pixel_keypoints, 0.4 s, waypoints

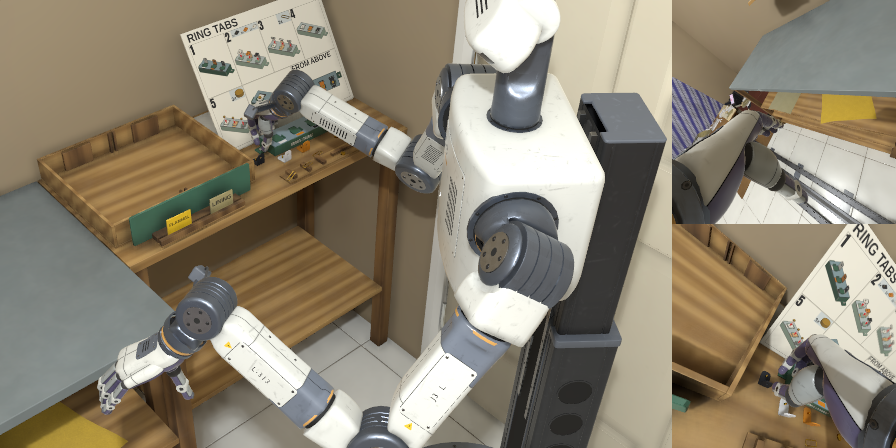R -177 -191 2068, -5 75 66, -62 -55 56, 5, tips 15 32 125, 16 61 126, 6 43 74, -10 40 66, -22 39 60. L -290 264 1365, -2 78 62, 100 -2 5, 96, tips 15 12 123, 21 -106 124, 4 -106 125, -13 -107 122, -28 -104 102. Camera 1978, 2 -78 -62

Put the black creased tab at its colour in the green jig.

R424317502429386501420376503t500500500i500500500m500500500r500500500l500500500 L304675503
